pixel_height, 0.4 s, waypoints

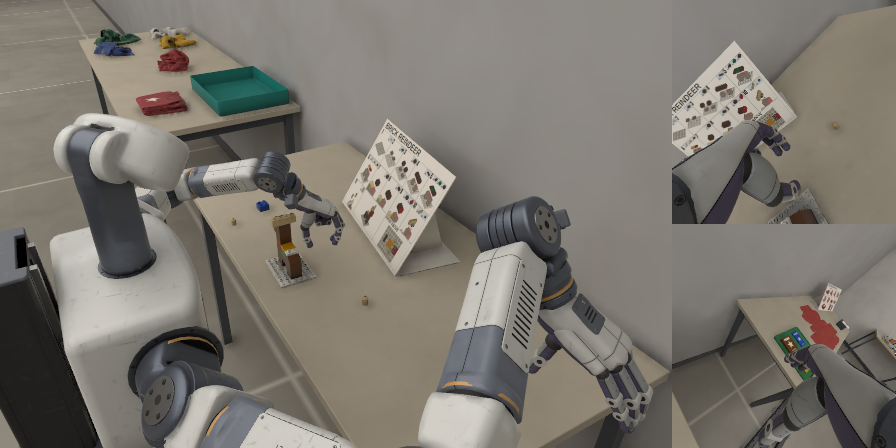R 292 524 455, 0 100 0, 80 0 -60, 96, tips 15 -12 123, 21 106 124, 4 106 125, -13 107 122, -28 104 102. L -49 719 1086, 0 100 -1, -96 0 -30, 45, tips 15 -17 125, 24 -77 125, 6 -77 125, -10 -40 66, -21 -39 59. Base. Camera 853, -1 53 85, 100 2 0

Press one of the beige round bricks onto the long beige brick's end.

R579385329 L362286051500514500496t500498500i500502500m500502500r500500500l500500500
